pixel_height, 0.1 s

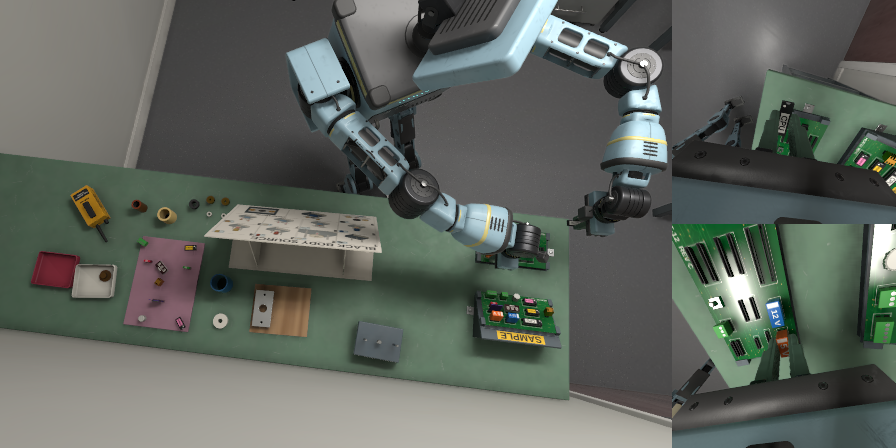R 467 1250 200, 0 100 0, -12 0 -99, 13. L 685 1175 277, 0 100 -1, -8 -1 -100, 14. Base. Camera 1302, 0 97 23, 100 0 0

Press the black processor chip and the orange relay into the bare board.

R489254028501500502487 L578222125500500500486 B500500500
